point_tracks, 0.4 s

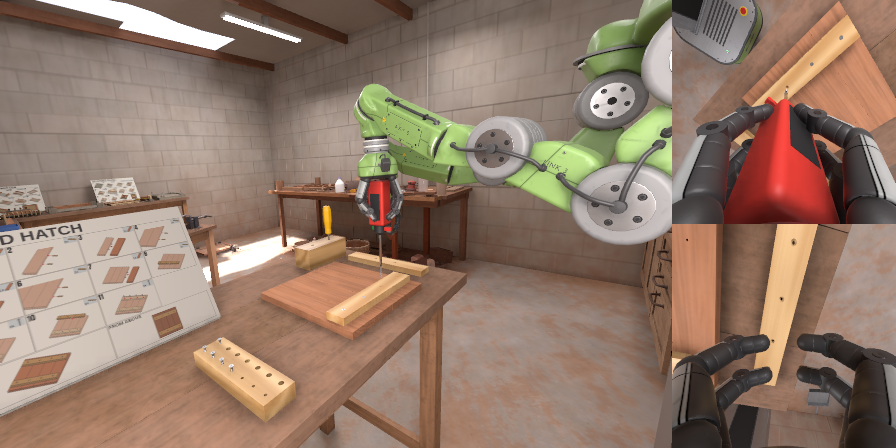R 173 33 1012, 5 98 21, 46 -21 86, 24, tips 18 -20 130, 18 20 131, -18 20 131, -18 -20 131. L 107 -23 747, 8 97 21, -99 10 -6, 18, tips 20 16 144, 18 -18 145, -18 -17 145, -18 18 145. Base. Camera 364, -6 -98 -21
0: (386.5, 197.0, 0.986)
1: (385.0, 234.5, 0.993)
2: (389.1, 231.3, 1.031)
3: (0.018, -0.020, 0.130)
4: (0.018, 0.020, 0.131)
5: (-0.018, 0.020, 0.131)
6: (-0.018, -0.020, 0.131)
10: (376.1, 164.2, 0.721)
11: (371.0, 214.6, 0.746)
12: (386.4, 213.1, 0.748)
13: (0.020, 0.016, 0.144)
14: (0.018, -0.018, 0.145)
15: (-0.018, -0.017, 0.145)
16: (-0.018, 0.018, 0.145)
base: (0.000, 0.000, 0.000)

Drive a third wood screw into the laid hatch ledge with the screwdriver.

0: (386.4, 197.0, 0.986)
1: (384.9, 234.5, 0.992)
2: (389.0, 231.3, 1.030)
3: (0.018, -0.020, 0.131)
10: (376.1, 167.7, 0.722)
11: (374.1, 217.6, 0.748)
12: (383.6, 216.6, 0.749)
13: (0.018, -0.014, 0.127)
14: (0.022, 0.027, 0.115)
15: (-0.018, 0.026, 0.116)
16: (-0.018, -0.025, 0.117)
